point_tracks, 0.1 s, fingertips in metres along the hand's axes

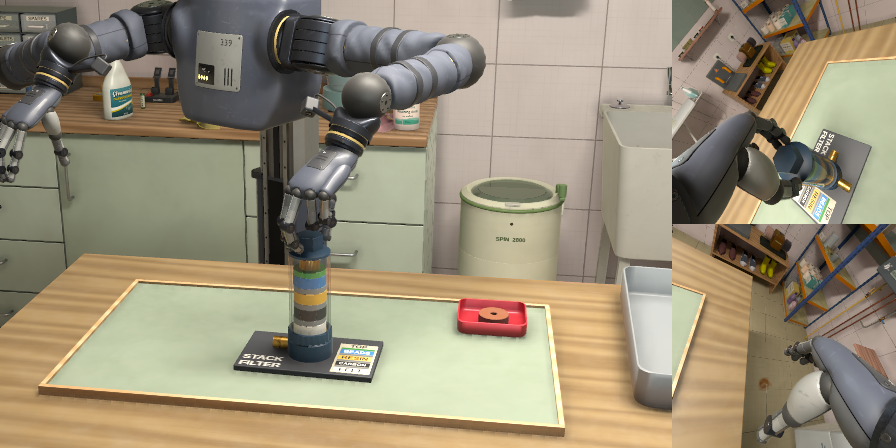R -510 -97 1664, 0 94 33, -58 27 -77, 96, tips 15 -12 123, 21 106 124, 4 106 125, -13 107 122, -28 104 102. L -38 20 1434, 1 94 33, 70 -24 67, 48, tips 15 -15 124, 23 -78 126, 6 -78 125, -10 -40 66, -21 -39 59. Base. Camera 693, 0 -95 -33
0: (28.7, 96.8, 1.624)
1: (62.9, 159.0, 1.708)
2: (7.3, 174.0, 1.619)
3 thumb: (0.015, -0.012, 0.123)
4 index: (0.021, 0.106, 0.124)
5 middle: (0.004, 0.106, 0.125)
6 ring: (-0.013, 0.107, 0.122)
7 little: (-0.028, 0.104, 0.102)
10: (308.0, 157.7, 1.394)
11: (325.7, 230.8, 1.457)
12: (292.5, 242.5, 1.411)
13 thumb: (0.015, -0.015, 0.124)
14 index: (0.023, -0.078, 0.126)
15 middle: (0.006, -0.078, 0.125)
16 ring: (-0.010, -0.040, 0.066)
17 little: (-0.021, -0.039, 0.059)
base: (0.000, 0.000, 0.000)

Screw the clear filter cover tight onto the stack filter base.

0: (29.0, 96.7, 1.624)
1: (63.1, 158.9, 1.708)
2: (7.5, 173.9, 1.619)
10: (308.2, 158.0, 1.394)
11: (319.1, 229.5, 1.463)
12: (299.2, 244.4, 1.405)
15 middle: (0.007, -0.078, 0.125)
16 ring: (-0.010, -0.040, 0.065)
17 little: (-0.022, -0.040, 0.059)
